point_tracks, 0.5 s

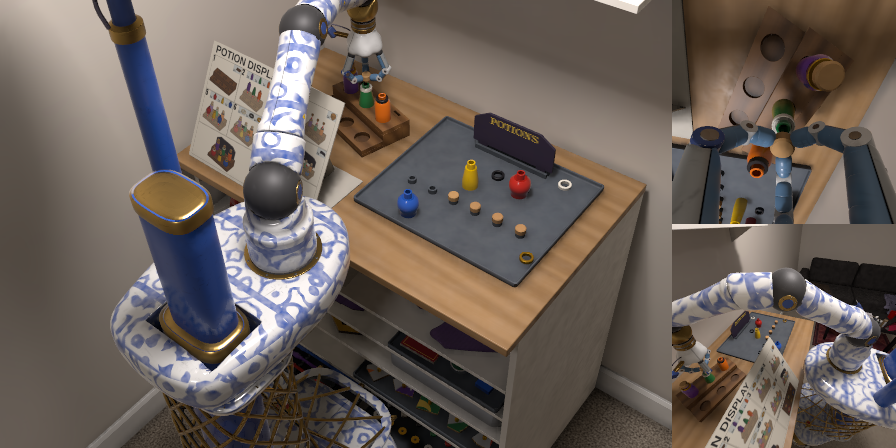R 77 -365 2154, 7 69 72, 84 -43 33, 19, tips 0 -19 132, 14 8 132, -16 9 132. Base. Camera 1409, -7 -70 -71
0: (363.1, 36.9, 2.068)
1: (359.0, 80.4, 2.147)
2: (372.0, 74.6, 2.160)
3: (0.000, -0.019, 0.132)
4: (0.014, 0.008, 0.132)
5: (-0.016, 0.009, 0.132)
base: (0.000, 0.000, 0.000)

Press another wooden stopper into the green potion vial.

0: (362.3, 40.9, 2.078)
1: (360.7, 83.0, 2.160)
2: (368.8, 79.3, 2.168)
3: (0.000, -0.007, 0.124)
4: (-0.003, -0.002, 0.119)
5: (0.001, -0.001, 0.119)
